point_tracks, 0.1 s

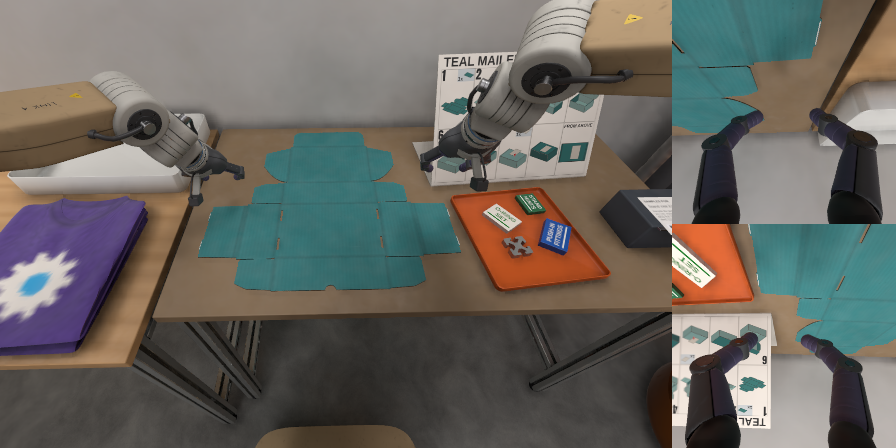R 214 -112 613, -1 18 98, -100 2 -2, 51, tips 0 -39 146, 0 28 147. L -258 -107 702, -1 9 100, -100 2 -2, 54, tips 0 38 146, 0 -33 147. Base. Head -1 49. Camera 553, 0 -65 -76
0: (470.5, 138.9, 0.495)
1: (461.5, 165.7, 0.614)
2: (425.8, 166.2, 0.613)
3: (0.000, -0.039, 0.146)
4: (0.000, 0.028, 0.147)
10: (198.0, 159.6, 0.582)
11: (203.9, 175.6, 0.701)
12: (237.2, 175.0, 0.702)
13: (0.000, 0.038, 0.146)
14: (0.000, -0.033, 0.147)
base: (0.000, 0.000, 0.000)
head: (-0.022, 0.861)

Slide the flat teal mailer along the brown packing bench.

0: (463.9, 146.4, 0.535)
1: (451.2, 166.5, 0.654)
2: (428.3, 166.9, 0.654)
3: (0.000, -0.027, 0.146)
4: (0.000, 0.015, 0.147)
10: (200.3, 163.5, 0.591)
11: (209.5, 178.6, 0.710)
12: (234.9, 178.2, 0.711)
13: (0.000, 0.026, 0.146)
14: (0.000, -0.024, 0.147)
